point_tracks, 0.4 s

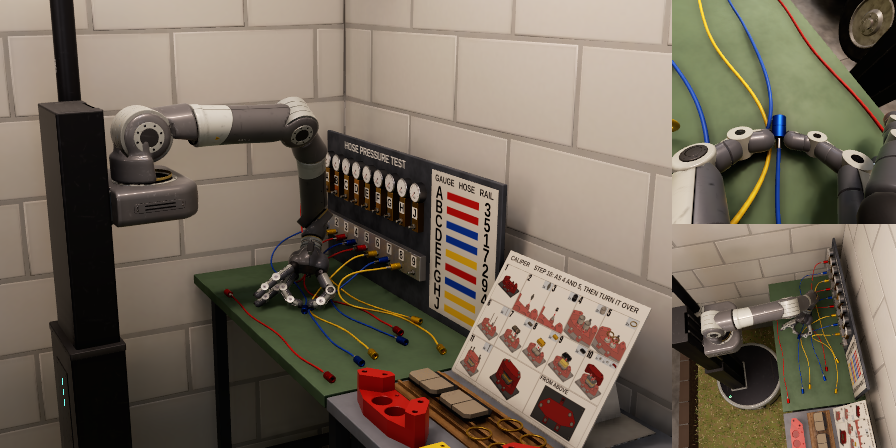R -89 222 2360, -11 86 -50, -99 -11 3, 10, tips 0 -23 157, 30 120 160, 0 10 159, -30 123 158. Base. Camera 830, -1 -97 -26
0: (307.3, 266.1, 2.419)
1: (307.4, 306.3, 2.359)
2: (296.4, 305.1, 2.360)
3: (0.000, -0.023, 0.157)
4: (0.030, 0.120, 0.160)
5: (0.000, 0.010, 0.159)
6: (-0.030, 0.123, 0.158)
base: (0.000, 0.000, 0.000)

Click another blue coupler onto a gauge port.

0: (305.9, 257.3, 2.412)
1: (304.6, 297.2, 2.352)
2: (297.2, 296.4, 2.352)
3: (0.000, -0.016, 0.155)
4: (0.030, 0.114, 0.165)
5: (0.000, 0.001, 0.155)
6: (-0.030, 0.116, 0.164)
